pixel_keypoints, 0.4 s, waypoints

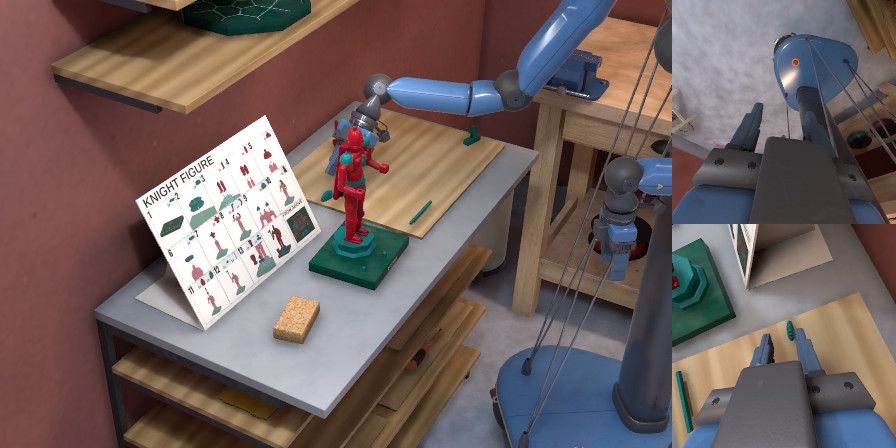R 4 -121 2349, -44 89 6, -74 -40 54, 33. L 583 87 2058, 6 82 57, -7 -57 82, 58. Base. Camera 2170, 1 -82 -57

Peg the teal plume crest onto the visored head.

R521361506506433505491420506 L780490500768543500779577500 B500500500
